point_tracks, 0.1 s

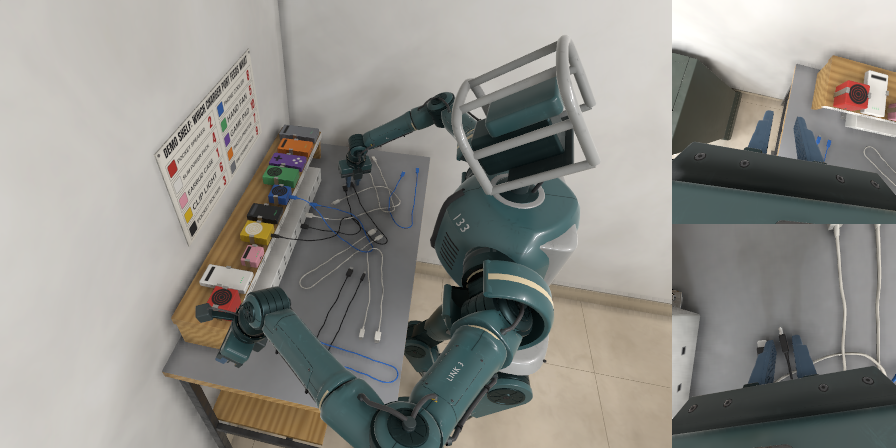R 62 -155 1624, -5 51 86, 96 -21 18, 24. L -217 247 859, -50 52 69, 22 -69 69, 30. Base. Camera 1060, -1 -71 -71
0: (354.5, 161.4, 1.521)
1: (346.1, 182.8, 1.620)
2: (357.3, 180.5, 1.627)
10: (247.0, 325.9, 0.776)
11: (230.3, 336.8, 0.876)
12: (220.2, 359.3, 0.842)
base: (0.000, 0.000, 0.000)

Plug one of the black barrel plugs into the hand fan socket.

0: (354.5, 162.8, 1.525)
1: (346.0, 184.0, 1.624)
2: (357.2, 181.8, 1.632)
10: (246.9, 325.9, 0.776)
11: (230.3, 336.8, 0.876)
12: (220.2, 359.3, 0.842)
